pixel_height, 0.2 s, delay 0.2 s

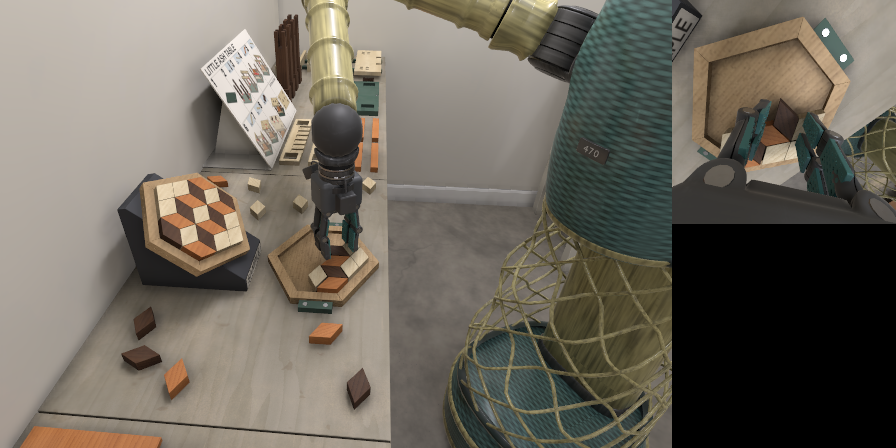R 3 534 688, 0 100 0, 91 0 42, 45. Base. Camera 584, 0 58 81, 100 0 0

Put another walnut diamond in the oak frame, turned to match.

R312249073500499500500 B500500500
